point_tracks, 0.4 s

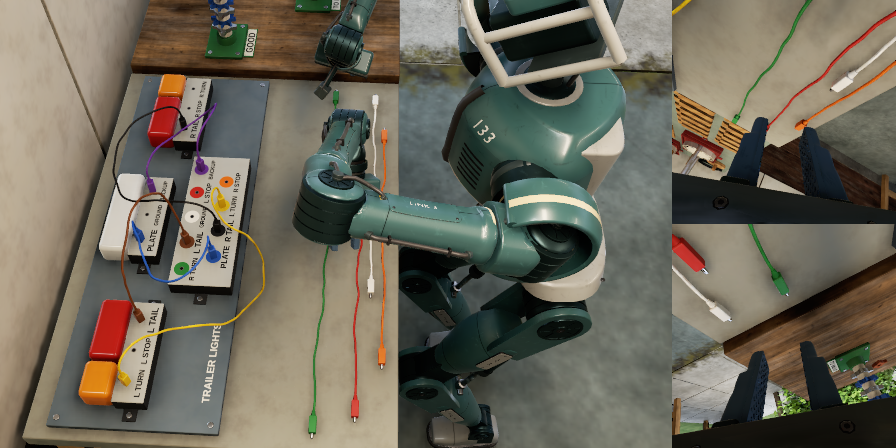R 18 -335 1540, 2 -2 100, -96 -30 1, 30. L 15 33 1290, -3 95 31, 95 -7 30, 30. Base. Camera 1214, 0 -57 -83
0: (343.0, 54.4, 1.420)
1: (354.5, 70.0, 1.539)
2: (332.4, 63.2, 1.540)
10: (345.9, 176.7, 1.253)
11: (356.4, 240.4, 1.298)
12: (330.3, 242.4, 1.283)
base: (0.000, 0.000, 0.000)

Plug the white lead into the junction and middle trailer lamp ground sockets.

0: (372.7, 79.7, 1.471)
1: (383.6, 79.2, 1.588)
2: (361.3, 76.5, 1.588)
10: (368.9, 195.7, 1.305)
11: (380.4, 260.9, 1.322)
12: (353.6, 260.7, 1.318)
